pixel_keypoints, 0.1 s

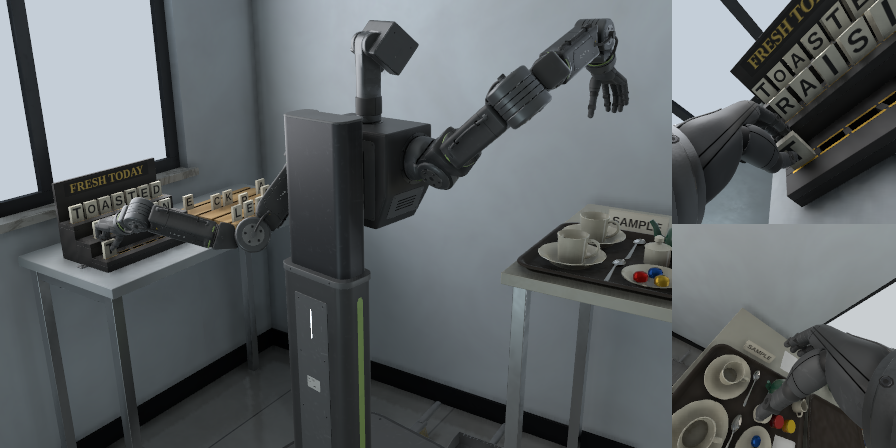R 609 -260 1634, 3 95 32, 70 -25 67, 81, tips 13 -10 103, 18 89 104, 3 90 105, -11 90 102, -24 88 86. L -626 55 1965, -33 78 54, 75 56 -36, 14, tips 12 -25 104, 20 -52 105, 6 -52 106, -8 -36 47, -18 -35 43. Base. Camera 713, -3 -95 -32

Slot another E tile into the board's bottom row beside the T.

R767251500752335500772326500 L287464505284521505274509506t501503500i500495500m500496500r500501505l500501503 B500500500
